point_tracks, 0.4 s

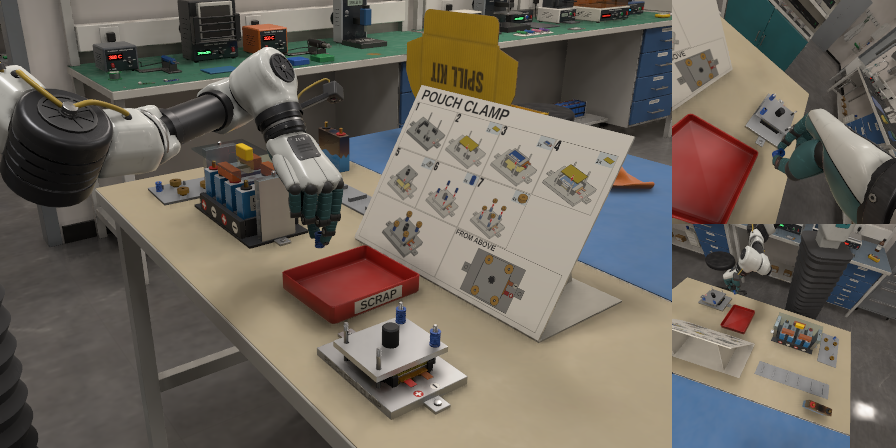R -22 12 922, 2 92 38, 57 30 -76, 3, tips 16 33 124, 16 57 126, 6 45 63, -10 43 56, -22 42 51. Base. Camera 514, -1 -92 -40
0: (316.7, 147.1, 0.876)
1: (314.6, 229.2, 0.931)
2: (323.8, 234.4, 0.913)
3: (0.016, 0.033, 0.124)
4: (0.016, 0.057, 0.126)
5: (0.006, 0.045, 0.063)
6: (-0.010, 0.043, 0.056)
7: (-0.022, 0.042, 0.051)
base: (0.000, 0.000, 0.000)

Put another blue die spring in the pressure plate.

0: (341.7, 193.3, 0.789)
1: (341.2, 279.7, 0.846)
2: (344.1, 287.3, 0.828)
3: (0.016, 0.041, 0.122)
4: (0.017, 0.048, 0.123)
7: (-0.021, 0.041, 0.052)
